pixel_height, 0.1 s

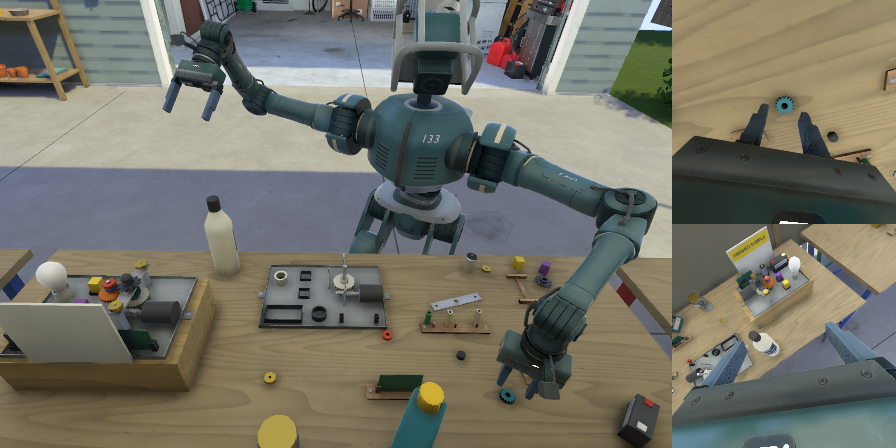R -357 335 874, -30 69 -67, -91 0 41, 110. L 370 689 377, -2 100 0, -87 -2 49, 42. Base. Camera 743, 1 61 79, 100 -2 0

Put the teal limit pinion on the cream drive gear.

R186110408 L510388032
